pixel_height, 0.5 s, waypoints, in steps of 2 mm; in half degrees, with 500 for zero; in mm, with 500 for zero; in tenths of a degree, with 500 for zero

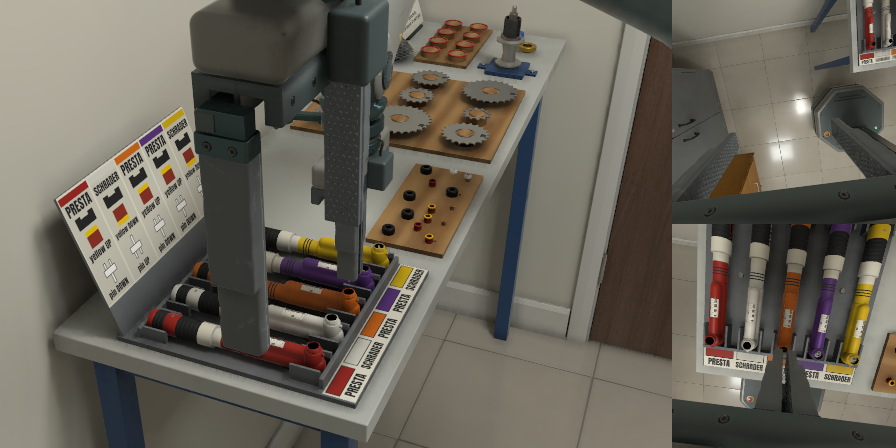R 21 606 876, 0 100 0, 38 0 93, 5. L -19 290 426, 0 100 0, 38 0 92, 128. Base. Camera 1542, 0 53 85, 100 -1 0

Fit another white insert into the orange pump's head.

R349280458500524501497 L299258626500500500500 B500500500
